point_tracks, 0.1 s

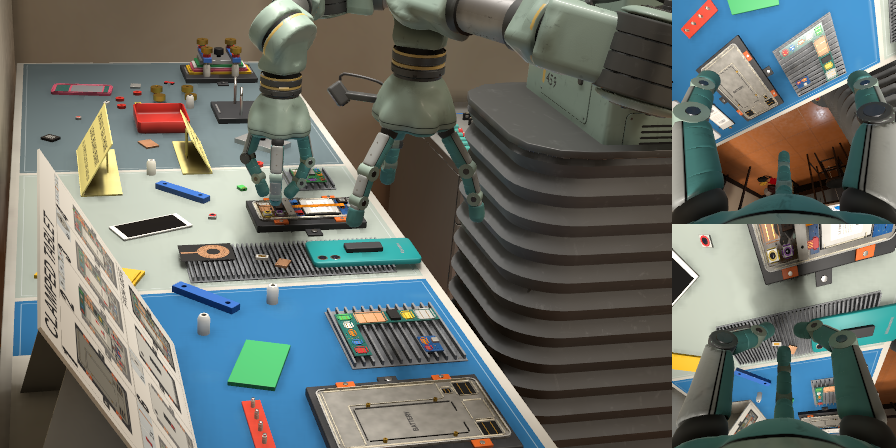R -88 -49 1653, -6 92 39, 87 24 -43, 26, tips 0 -21 147, 18 11 147, -18 11 146. L 82 -28 1295, -6 92 39, -22 -39 89, 142, tips 0 82 147, 71 -41 147, -71 -41 147. Base. Camera 696, 6 -92 -39
0: (278.6, 111.9, 1.607)
1: (262.0, 186.1, 1.664)
2: (288.7, 193.3, 1.643)
3: (0.000, -0.021, 0.147)
4: (0.018, 0.011, 0.147)
5: (-0.018, 0.011, 0.146)
10: (414.3, 98.5, 1.248)
11: (386.9, 173.6, 1.367)
12: (426.4, 226.1, 1.223)
13: (0.000, 0.082, 0.147)
14: (0.071, -0.041, 0.147)
15: (-0.071, -0.041, 0.147)
base: (0.000, 0.000, 0.000)

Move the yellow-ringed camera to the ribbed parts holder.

0: (277.0, 108.0, 1.624)
1: (259.5, 182.4, 1.678)
2: (288.3, 187.7, 1.665)
4: (0.018, 0.011, 0.146)
5: (-0.019, 0.011, 0.146)
